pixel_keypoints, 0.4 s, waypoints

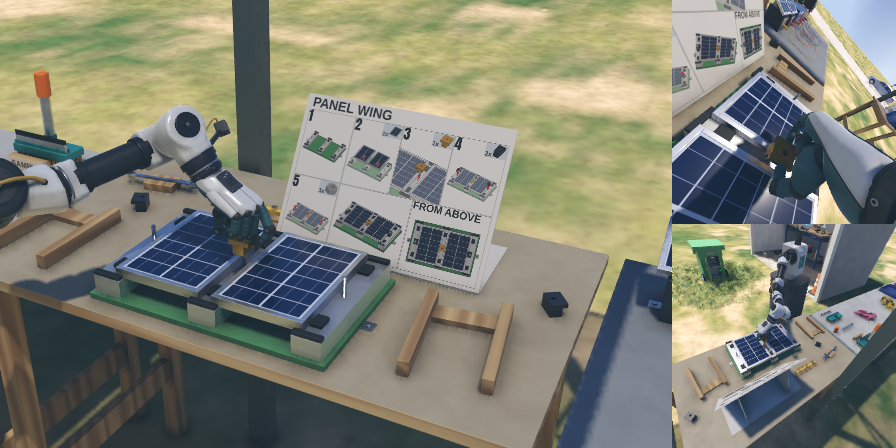R -160 34 1453, -1 89 46, 91 20 -37, 22, tips 17 21 107, 17 71 108, 6 45 63, -10 43 56, -22 41 51. Base. Camera 811, 2 -88 -47

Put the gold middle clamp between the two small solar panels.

R405442504401533502415537506t501508498i501492498m500500500r500500500l501499501 B500500500
